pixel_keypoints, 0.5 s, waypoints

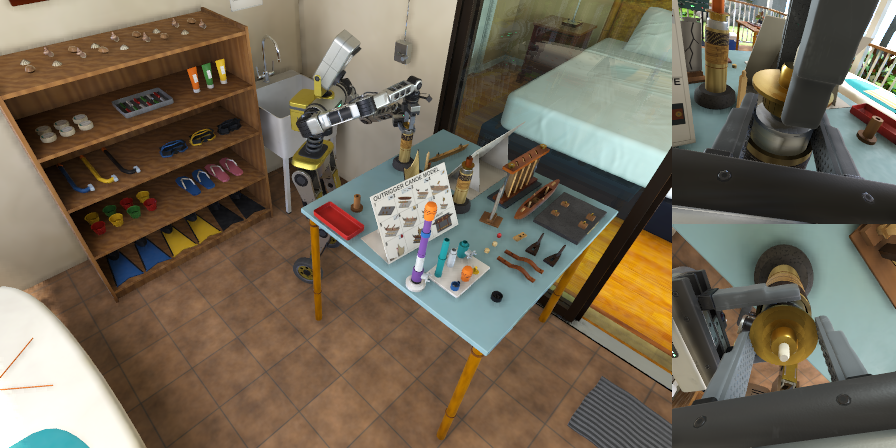R 367 -506 2096, 0 73 68, 24 66 -71, 55. L 368 -477 2116, 14 70 -70, -99 10 -10, 46. Base. Camera 2211, 0 -74 -68

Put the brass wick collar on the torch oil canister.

R574317501576347495567353507 L565341500565360500576358500 B500500500
